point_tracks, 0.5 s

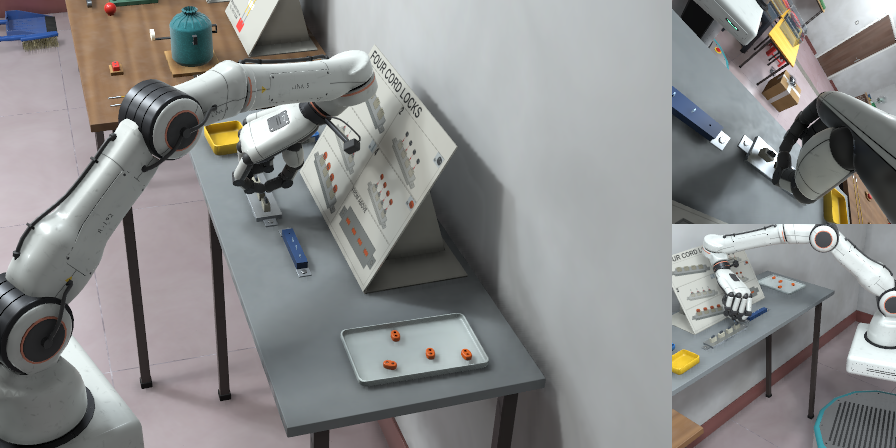R -135 -64 1989, -14 63 76, -96 9 -25, 0, tips 24 58 154, 27 76 156, 9 64 89, -15 61 80, -31 59 72. Base. Camera 1077, 1 -84 -55
0: (269.2, 145.3, 1.898)
1: (268.5, 188.7, 1.991)
2: (258.1, 189.6, 1.986)
3: (0.024, 0.058, 0.154)
4: (0.027, 0.076, 0.156)
5: (0.009, 0.064, 0.089)
6: (-0.015, 0.061, 0.080)
7: (-0.031, 0.059, 0.072)
base: (0.000, 0.000, 0.000)

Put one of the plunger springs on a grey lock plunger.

0: (270.4, 148.2, 1.894)
1: (269.6, 191.7, 1.987)
2: (259.2, 192.6, 1.982)
3: (0.025, 0.063, 0.152)
4: (0.028, 0.072, 0.154)
6: (-0.015, 0.061, 0.079)
7: (-0.031, 0.059, 0.073)
